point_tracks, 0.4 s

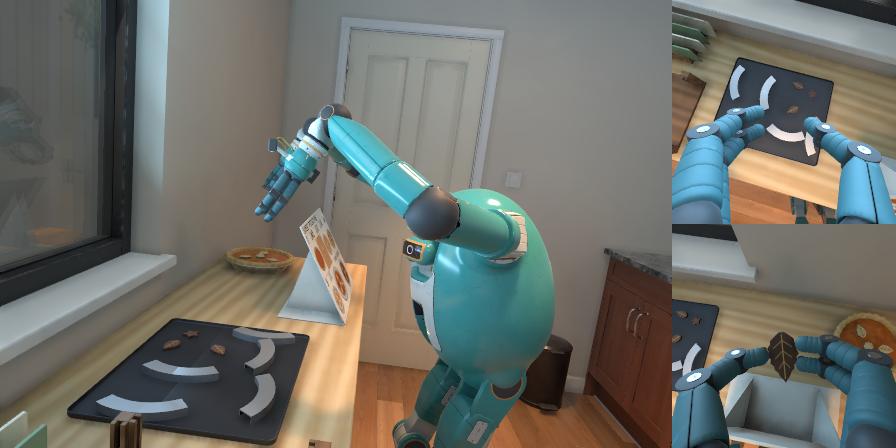R -211 -109 1456, -62 78 8, -12 -19 97, 26, tips 0 -24 130, 12 19 131, -12 19 130. L -147 -30 983, -62 79 5, -14 -17 97, 44, tips 0 31 146, 12 -30 146, -12 -30 146. Base. Camera 496, 10 -98 -17
0: (290.7, 157.6, 1.447)
1: (266.7, 188.9, 1.434)
2: (267.0, 187.2, 1.478)
3: (0.000, -0.024, 0.130)
4: (0.012, 0.019, 0.131)
5: (-0.012, 0.019, 0.130)
10: (300.1, 163.5, 0.978)
11: (265.0, 206.8, 1.014)
12: (265.0, 211.1, 0.952)
13: (0.000, 0.031, 0.146)
14: (0.012, -0.030, 0.146)
15: (-0.012, -0.030, 0.146)
base: (0.000, 0.000, 0.000)

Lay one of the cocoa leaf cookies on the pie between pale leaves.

0: (290.6, 158.4, 1.527)
1: (270.4, 189.6, 1.522)
2: (270.3, 188.4, 1.552)
3: (0.000, -0.020, 0.129)
4: (0.012, 0.016, 0.130)
5: (-0.012, 0.016, 0.128)
10: (300.1, 163.6, 0.977)
11: (265.0, 206.8, 1.014)
12: (265.0, 211.1, 0.952)
14: (0.012, -0.030, 0.147)
15: (-0.012, -0.030, 0.147)
